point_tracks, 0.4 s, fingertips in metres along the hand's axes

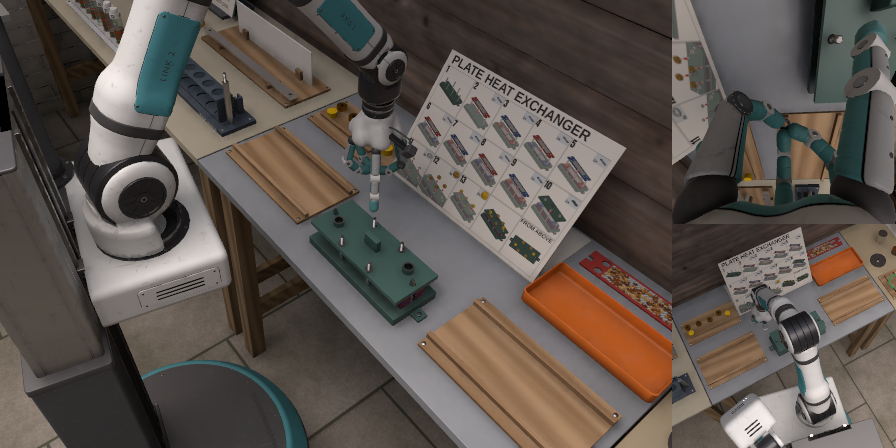R 74 -106 1187, -2 69 72, -94 -25 22, 10, tips 0 -13 132, 103 -33 138, 7 10 133, -7 10 133, -105 -34 136. Base. Camera 886, 2 -70 -71
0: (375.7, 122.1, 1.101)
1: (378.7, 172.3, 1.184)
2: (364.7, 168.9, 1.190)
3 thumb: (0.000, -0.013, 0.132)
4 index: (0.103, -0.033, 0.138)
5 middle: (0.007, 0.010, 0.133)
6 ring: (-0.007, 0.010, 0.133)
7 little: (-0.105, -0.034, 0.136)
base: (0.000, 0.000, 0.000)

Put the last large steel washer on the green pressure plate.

0: (379.2, 156.4, 1.044)
1: (379.9, 206.3, 1.127)
2: (369.8, 204.3, 1.131)
3 thumb: (0.000, -0.011, 0.131)
4 index: (0.102, -0.033, 0.138)
5 middle: (0.006, 0.008, 0.131)
6 ring: (-0.006, 0.008, 0.131)
7 little: (-0.105, -0.035, 0.135)
